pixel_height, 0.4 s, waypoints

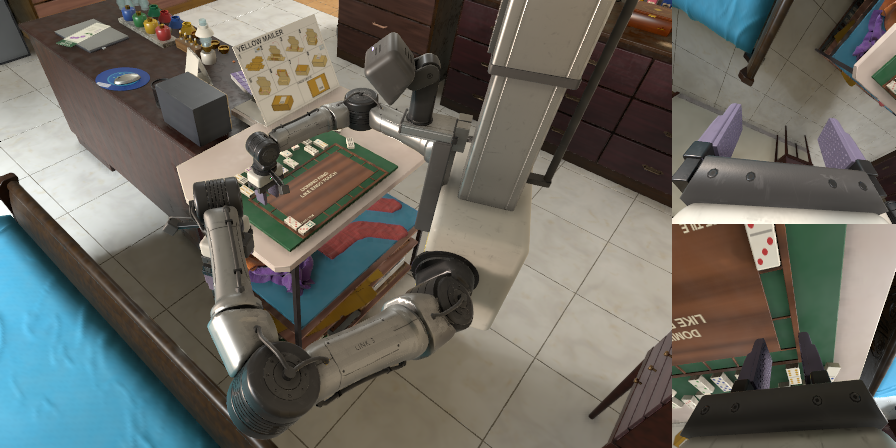R -174 945 1028, 1 100 0, -66 0 -75, 36. L -179 707 565, 0 100 0, 32 0 95, 94. Base. Camera 1010, 2 72 70, 100 -3 0

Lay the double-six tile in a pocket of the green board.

R246182059500499501500 L231265303 B500500500
